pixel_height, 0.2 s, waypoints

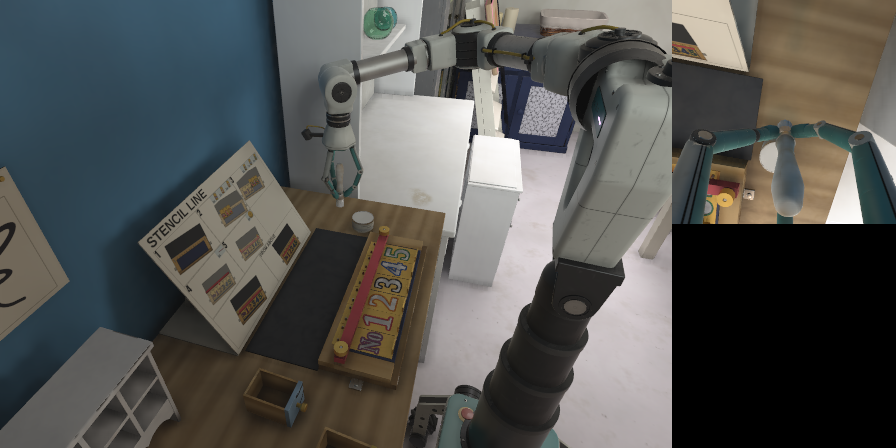R 0 618 960, 0 100 -1, 60 1 80, 16, tips 0 -12 198, 12 8 199, -13 9 199. Base. Camera 716, -1 60 80, 100 2 0

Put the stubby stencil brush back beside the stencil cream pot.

R338202062501497501485t500509497i478491491m522491492
